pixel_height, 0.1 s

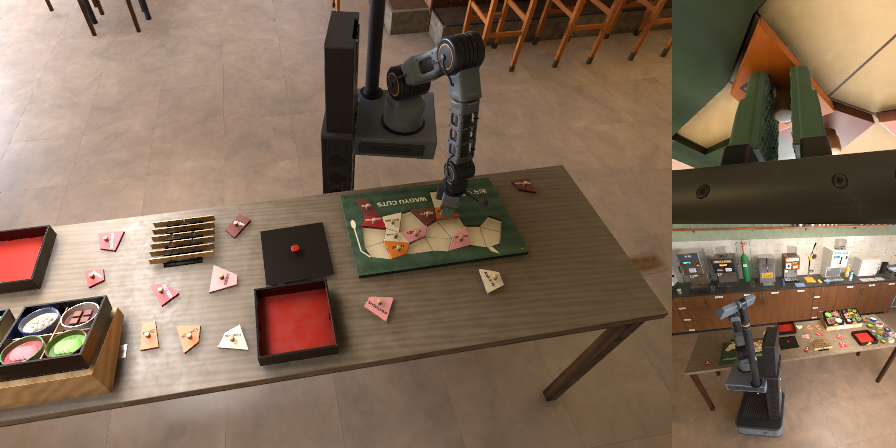R 370 1120 983, 0 100 0, -32 0 -95, 13. Base. Camera 1148, 0 77 64, 100 0 0

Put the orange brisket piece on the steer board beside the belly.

R446211025500500500487 B500500500
